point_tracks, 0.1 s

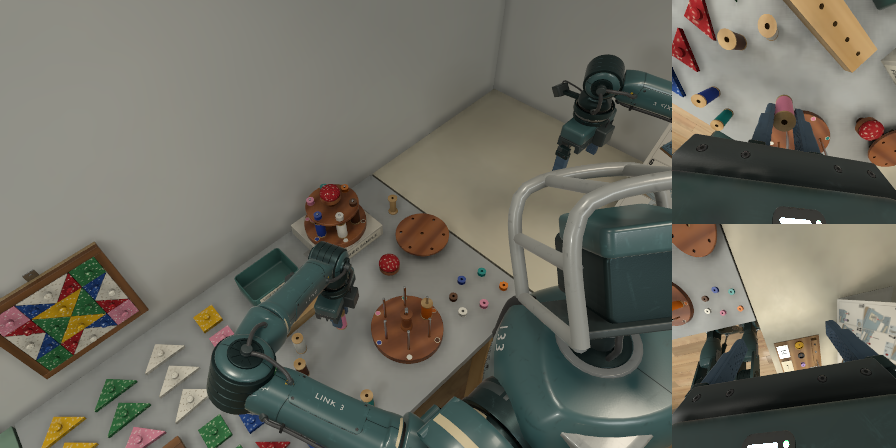R 501 -130 1053, 12 63 77, 77 -55 33, 110. L 9 199 1088, 11 63 77, 35 -75 56, 25. Base. Camera 1089, -12 -63 -77
0: (589.4, 115.7, 0.961)
1: (554.8, 177.3, 1.032)
2: (592.5, 145.7, 1.075)
10: (333.1, 285.2, 0.996)
11: (342.7, 306.0, 1.101)
12: (335.5, 323.8, 1.075)
base: (0.000, 0.000, 0.000)

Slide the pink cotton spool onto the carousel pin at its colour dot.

0: (589.5, 115.7, 0.962)
1: (554.9, 177.3, 1.032)
2: (592.6, 145.7, 1.075)
10: (344.7, 267.1, 0.978)
11: (352.9, 291.4, 1.082)
12: (346.8, 306.7, 1.059)
